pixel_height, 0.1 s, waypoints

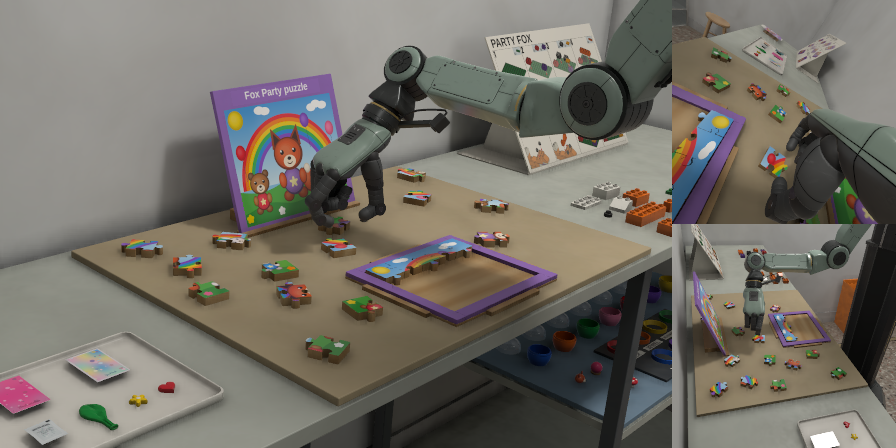R 45 533 1440, 1 100 -2, -85 0 -52, 30, tips 22 22 129, 22 90 131, 8 52 89, -13 49 80. Base. Camera 585, 2 35 94, 100 -6 0

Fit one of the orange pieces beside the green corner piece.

R334231040501503502501t500499500i500500500m500500500r500500498 B499500500
